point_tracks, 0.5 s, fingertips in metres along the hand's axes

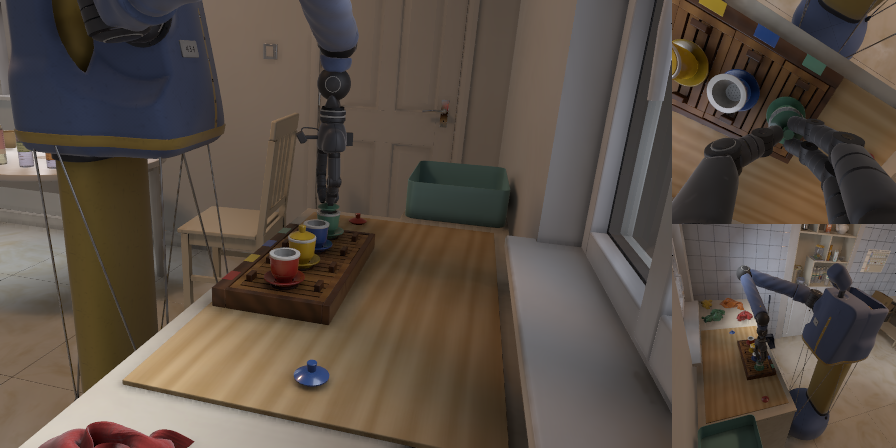R -15 -70 1286, -4 95 30, -18 -31 94, 2, tips 0 -12 177, 15 14 179, -15 11 178. Base. Camera 475, 4 -95 -30
0: (330.7, 145.1, 1.250)
1: (329.5, 195.4, 1.276)
2: (328.0, 193.0, 1.297)
3 thumb: (0.000, -0.012, 0.177)
4 index: (0.015, 0.014, 0.179)
5 middle: (-0.015, 0.011, 0.178)
base: (0.000, 0.000, 0.000)

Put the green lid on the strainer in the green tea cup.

0: (330.5, 150.2, 1.252)
1: (329.0, 200.3, 1.278)
2: (327.5, 197.8, 1.299)
3 thumb: (0.000, -0.014, 0.177)
4 index: (0.015, 0.014, 0.178)
